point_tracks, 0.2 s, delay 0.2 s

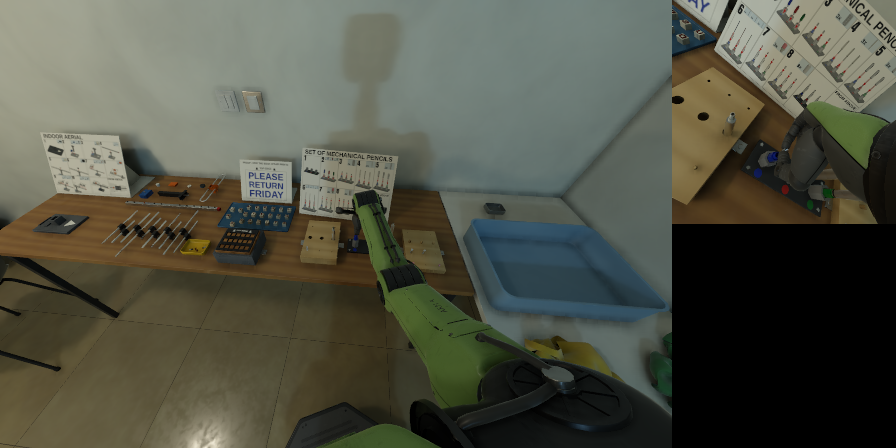R 81 29 876, -1 81 59, 7 -59 80, 0, tips 18 35 106, 19 54 107, 6 44 68, -10 41 60. Base. Head -17 45. Camera 737, 0 -70 -71
0: (357.8, 204.1, 0.805)
1: (355.6, 231.9, 0.868)
2: (355.6, 228.8, 0.884)
3: (0.018, 0.035, 0.106)
4: (0.019, 0.054, 0.107)
5: (0.006, 0.044, 0.068)
6: (-0.010, 0.041, 0.060)
base: (0.000, 0.000, 0.000)
head: (-0.293, 0.791)

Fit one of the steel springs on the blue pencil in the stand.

0: (359.0, 203.5, 0.806)
1: (356.7, 231.3, 0.869)
2: (356.7, 228.2, 0.885)
3: (0.018, 0.038, 0.105)
4: (0.020, 0.051, 0.106)
5: (0.006, 0.044, 0.067)
